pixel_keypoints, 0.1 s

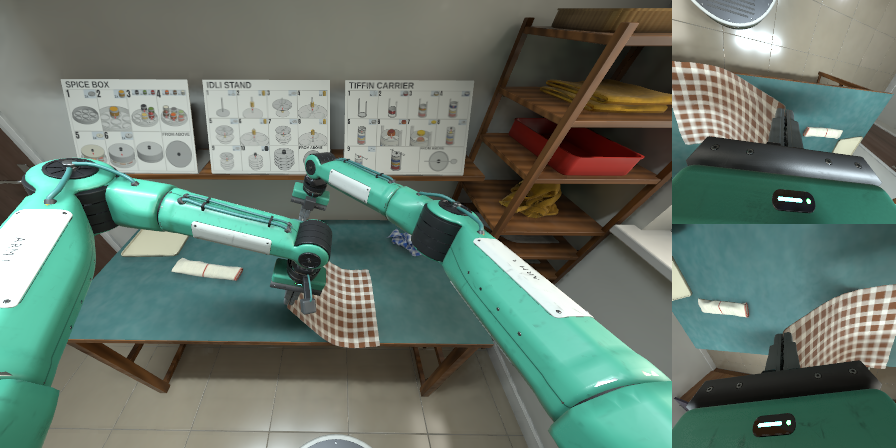R -111 -19 799, -34 69 64, 94 25 23, 2. L -112 182 579, -33 70 64, -94 -24 -23, 2. Base. Head 0 42. Camera 1600, 0 -74 -67

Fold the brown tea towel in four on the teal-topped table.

R476450501464490502468491500 L465568502451610503457611500 B500500500
